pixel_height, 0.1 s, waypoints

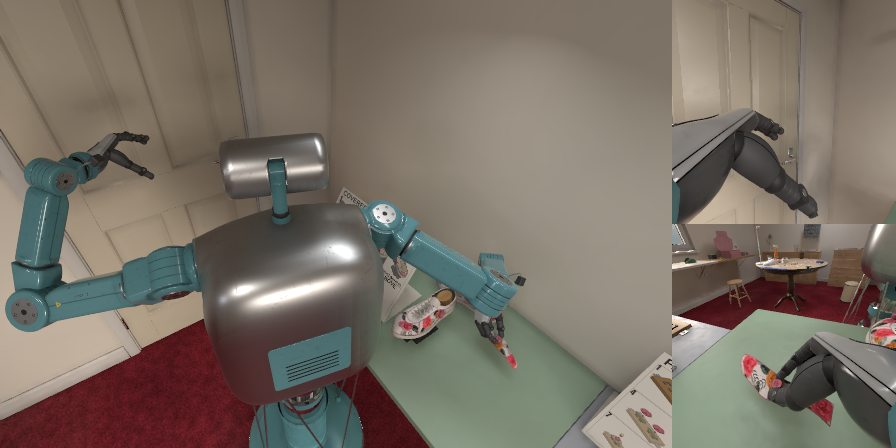R 507 949 585, 47 77 -44, -79 14 -60, 6, tips 15 30 124, 16 58 125, 6 44 69. L -482 475 806, 62 59 53, 33 41 -85, 96, tips 15 12 123, 21 -106 124, 4 -106 125. Base. Camera 1038, 1 65 76, 100 -2 0

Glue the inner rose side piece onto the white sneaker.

R491327101503507495494t500504499i500496499m500500500 L145156562500500500500 B500500500
